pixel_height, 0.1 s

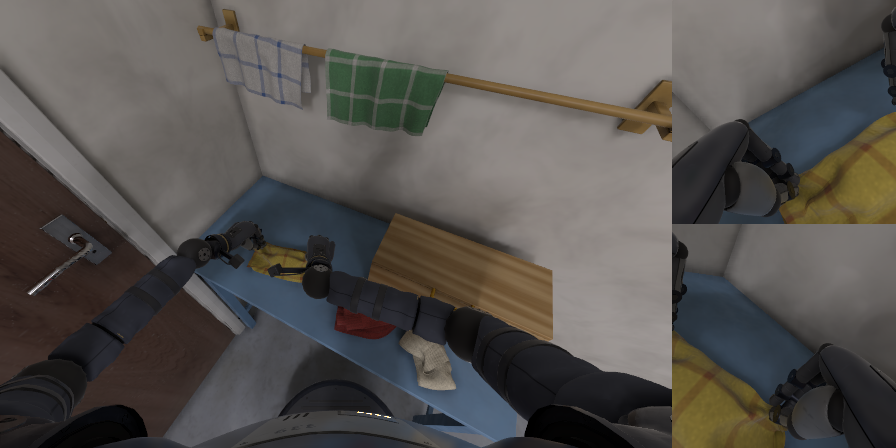R -70 671 403, -13 94 31, 8 -30 95, 0, tips 15 39 125, 21 51 126, 4 49 126, -12 47 122, -28 49 110. L -235 672 444, 26 94 21, -36 30 -88, 0, tips 15 -39 125, 22 -47 125, 4 -49 126, -13 -47 122, -28 -49 109. Base. Head 0 52. Camera 720, 0 79 61, 100 0 0

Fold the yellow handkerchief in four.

R313254042502500500500t502518493i499490496m500496498r500501500l500500500 L261243040501500500500t502483494i498508497m501506497r500500500l500500500 B500500500
